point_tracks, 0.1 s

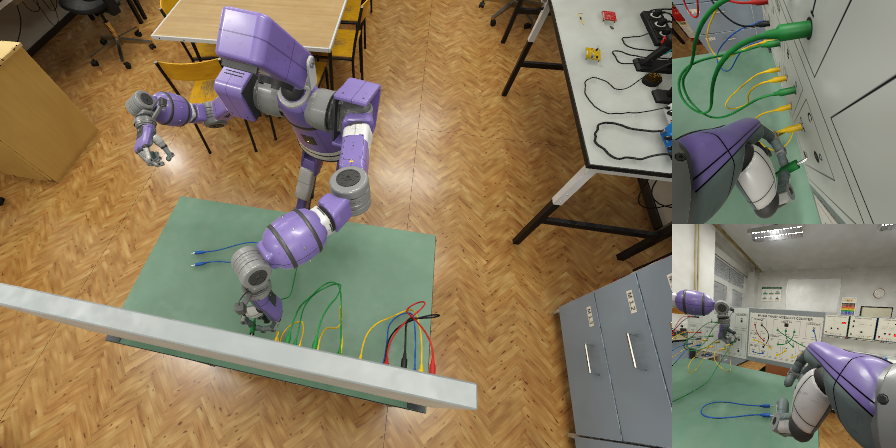R -554 -196 1041, 52 75 41, -19 57 -80, 9, tips 18 30 106, 18 65 108, 6 43 74, -10 40 66. L -212 262 810, -60 62 50, -79 -37 -48, 1, tips 17 -35 107, 22 -55 109, 7 -46 62, -10 -44 55. Base. Camera 1018, -4 -49 -87
0: (138.3, 131.7, 0.991)
1: (169.2, 161.6, 1.053)
2: (163.7, 165.4, 1.029)
3: (0.018, 0.030, 0.106)
4: (0.018, 0.065, 0.108)
5: (0.006, 0.043, 0.074)
6: (-0.010, 0.040, 0.066)
10: (275.7, 302.0, 0.750)
11: (248.3, 324.6, 0.805)
12: (255.6, 326.3, 0.815)
13: (0.017, -0.035, 0.107)
14: (0.022, -0.055, 0.109)
15: (0.007, -0.046, 0.062)
16: (-0.010, -0.044, 0.055)
base: (0.000, 0.000, 0.000)

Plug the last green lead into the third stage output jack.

0: (138.3, 131.8, 0.991)
1: (169.2, 161.7, 1.053)
2: (163.8, 165.5, 1.029)
10: (274.2, 302.6, 0.749)
11: (249.1, 325.7, 0.807)
12: (256.4, 327.4, 0.816)
13: (0.019, -0.047, 0.100)
14: (0.021, -0.044, 0.102)
15: (0.007, -0.045, 0.061)
